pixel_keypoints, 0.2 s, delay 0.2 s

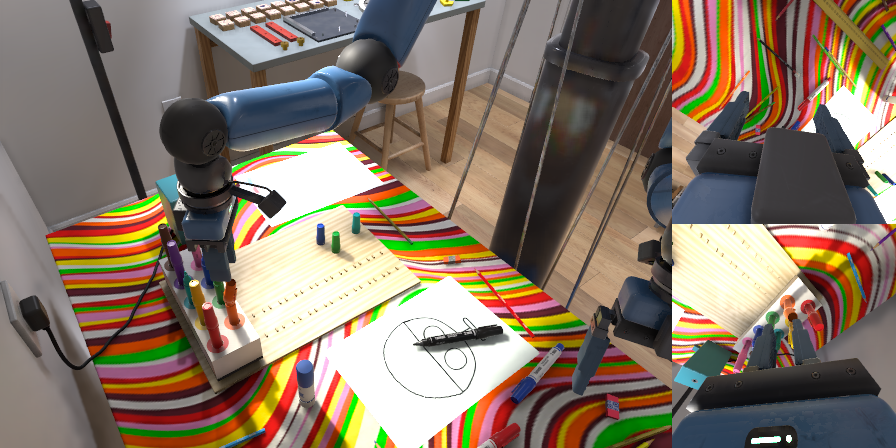R -165 59 710, -1 74 67, -4 67 -74, 26. L 313 182 512, -15 90 40, -91 -29 31, 94. Base. Camera 711, 0 -74 -67

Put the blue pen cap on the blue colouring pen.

R396436577405513566408542571 L843614500 B500500500
